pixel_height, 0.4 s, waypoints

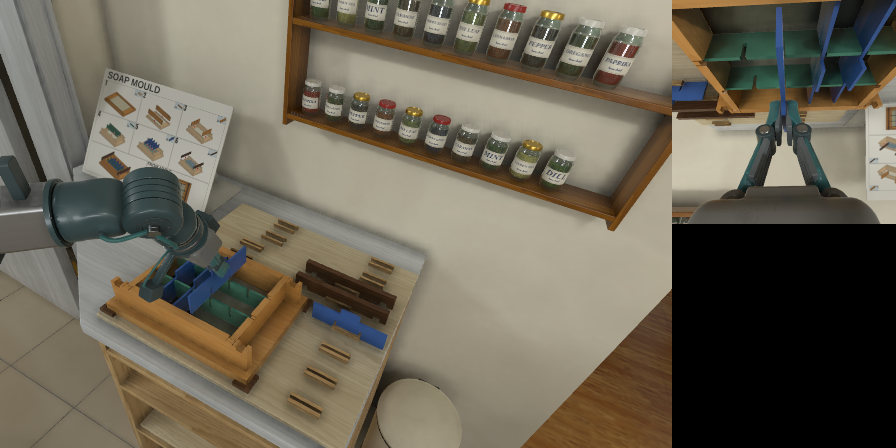R -148 501 504, 21 88 43, -90 0 43, 3. Camera 639, 8 60 80, 99 -13 0

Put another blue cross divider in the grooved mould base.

R218279103500500500497
